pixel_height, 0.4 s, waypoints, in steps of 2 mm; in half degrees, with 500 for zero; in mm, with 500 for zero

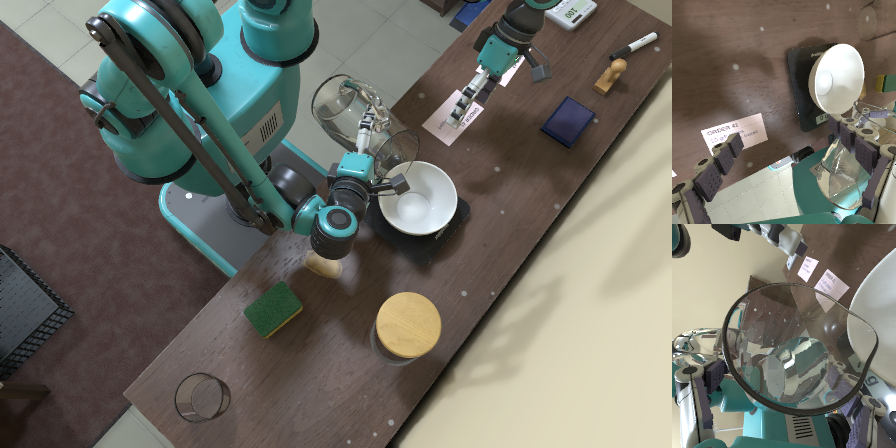R 73 815 480, 30 34 89, 5 93 -37, 104. L 245 821 525, -27 91 -32, -59 -42 -69, 116. Camera 1760, 0 94 34, 100 0 0

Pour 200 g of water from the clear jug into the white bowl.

R378129476509501507490 L465112470
